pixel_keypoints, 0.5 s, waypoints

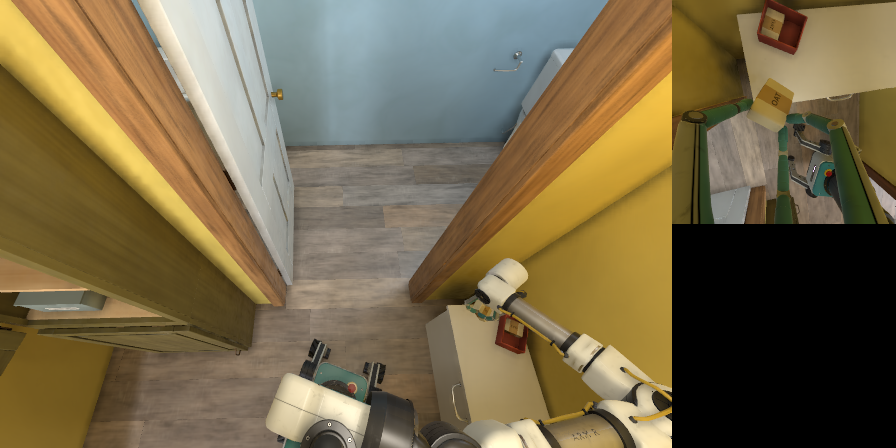R 508 313 1037, 12 58 80, -59 69 -42, 40, tips 0 -59 201, 8 5 200, -10 4 199. Base. Camera 1817, -1 -48 -88

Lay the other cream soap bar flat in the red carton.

R687655566677661557676678561t500511500i498492498m502493498 B500500500
